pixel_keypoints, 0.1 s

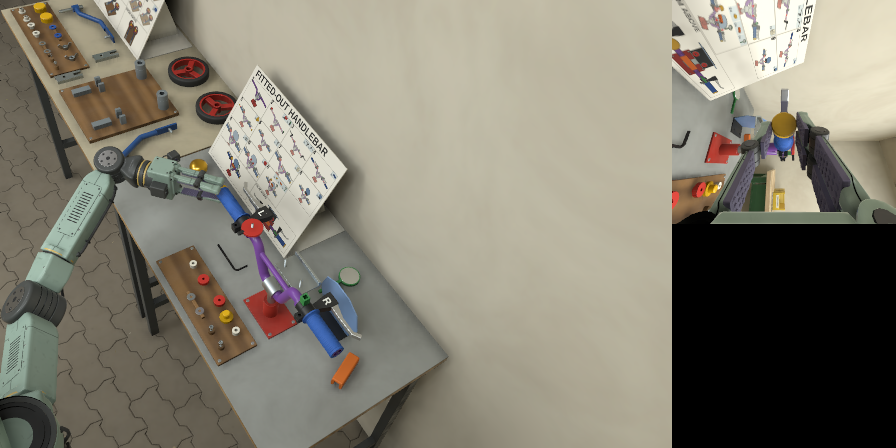R -280 -76 1376, 97 24 -3, 13 -62 -78, 30. Base. Camera 1263, 14 -61 -78

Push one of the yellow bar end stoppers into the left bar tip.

R327430500378452493377444510 B500499498
